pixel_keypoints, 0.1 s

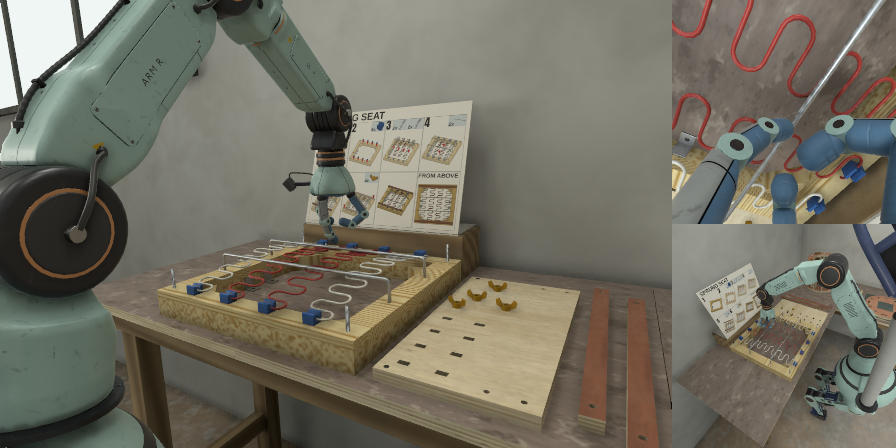R -3 27 888, 5 98 18, 57 -17 80, 9, tips 0 0 147, 16 9 108, -16 10 108. Base. Camera 283, -4 -98 -18

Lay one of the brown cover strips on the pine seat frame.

R495422497493510494501505500t500500500i500499500m500500500 B500500500
